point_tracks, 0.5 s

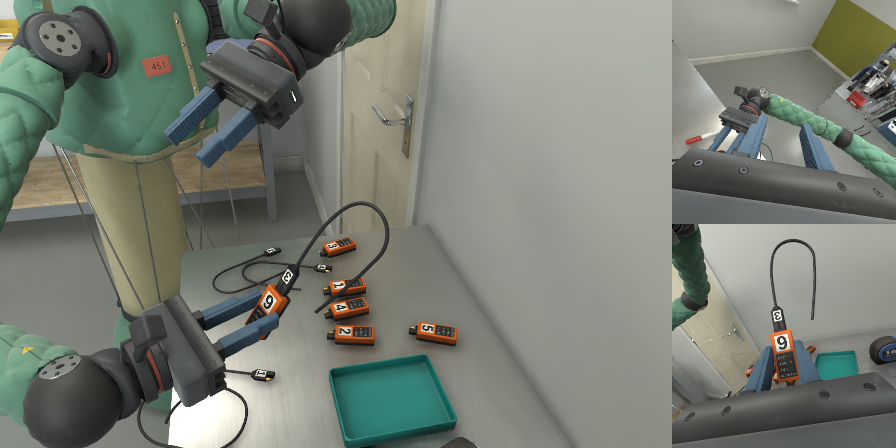R -91 105 601, 79 -33 51, 60 58 -55, 29. L -155 -88 549, -63 74 -24, -75 -50 44, 46. Camera 629, 0 -84 -55
0: (161.2, 358.3, 0.540)
1: (248.5, 297.4, 0.614)
2: (269.6, 325.1, 0.587)
10: (265.3, 68.8, 0.578)
11: (173.7, 129.5, 0.564)
12: (211.5, 155.2, 0.535)

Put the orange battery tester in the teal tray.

0: (217.9, 344.2, 0.548)
1: (301.4, 325.9, 0.633)
2: (309.5, 337.5, 0.620)
10: (265.4, 69.0, 0.578)
11: (173.8, 129.6, 0.564)
12: (211.6, 155.3, 0.535)
